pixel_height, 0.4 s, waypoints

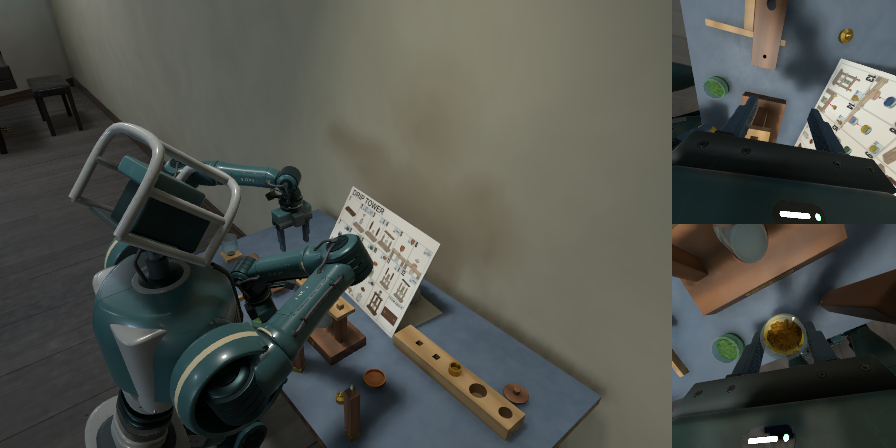R -179 841 872, 24 97 10, 41 -1 -91, 55. L -144 736 1125, 0 100 0, 80 0 60, 71. Base. Camera 924, -1 51 86, 100 3 0

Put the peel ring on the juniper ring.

R281288200500489500490 L294241188 B500500500
